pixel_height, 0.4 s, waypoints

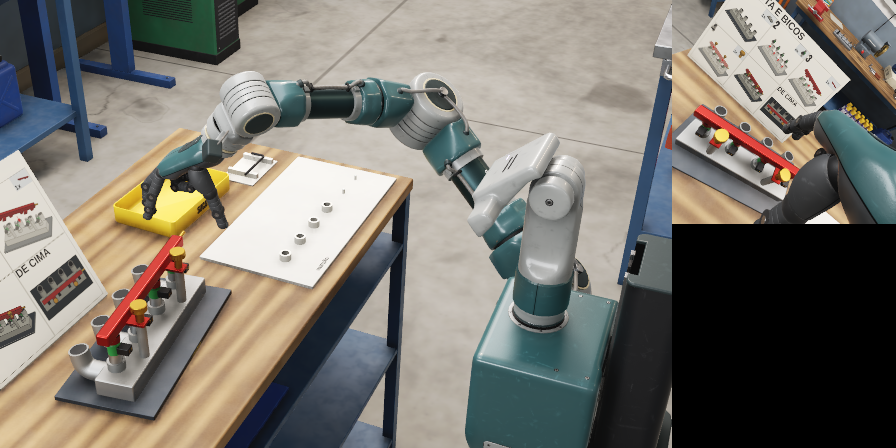R -223 780 1239, -1 100 0, -97 -1 26, 96, tips 15 -12 123, 24 106 124, 6 107 125, -10 40 66, -21 39 59. Base. Camera 1053, 0 54 84, 100 -1 0

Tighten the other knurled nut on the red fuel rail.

done
